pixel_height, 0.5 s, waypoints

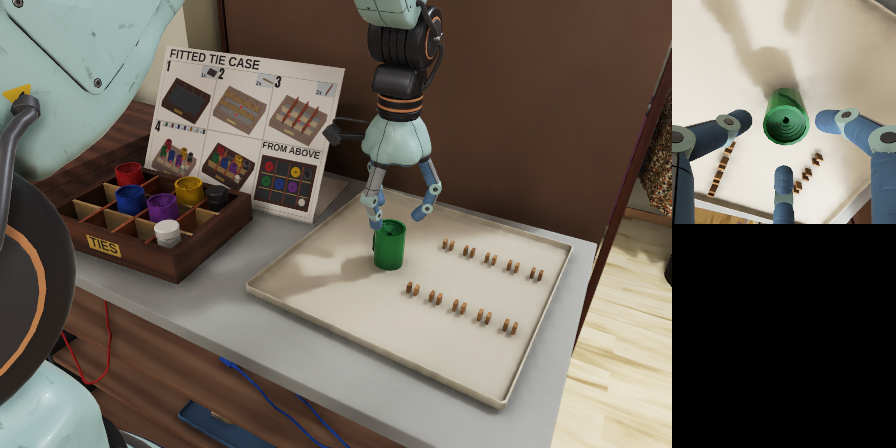R 87 386 655, 0 100 0, 61 0 79, 60, tips 0 -39 147, 33 19 146, -33 19 147. Base. Camera 488, 1 53 85, 100 -1 0

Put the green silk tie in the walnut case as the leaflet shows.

R388230064500500500501t500500500i499500500m500500500 B500500500
